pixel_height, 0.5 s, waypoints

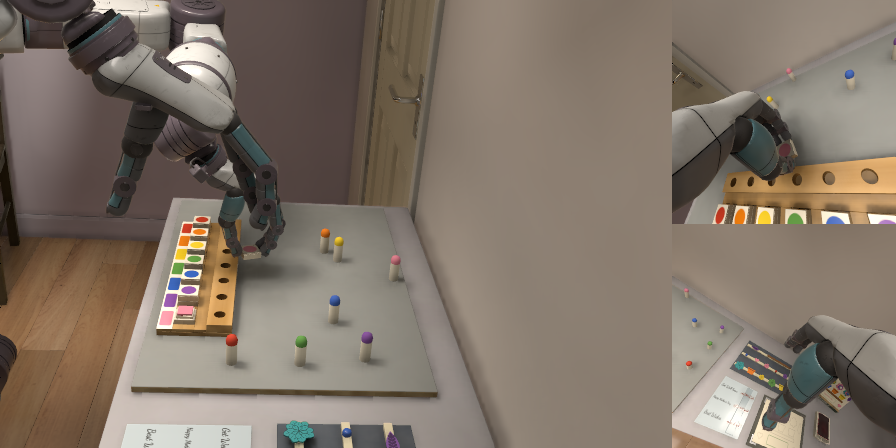R -126 333 705, 0 100 0, 100 0 7, 119, tips 21 -14 152, 30 130 154, 6 130 155. L -105 648 1210, 0 100 0, -92 0 -40, 28, tips 21 -33 153, 33 -82 154, 9 -82 154. Base. Camera 722, 3 44 90, 100 -8 0

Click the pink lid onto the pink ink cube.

R188202389500500500500t500500500 L204273084500529500485t501491498i499504499m500505499 B500500500
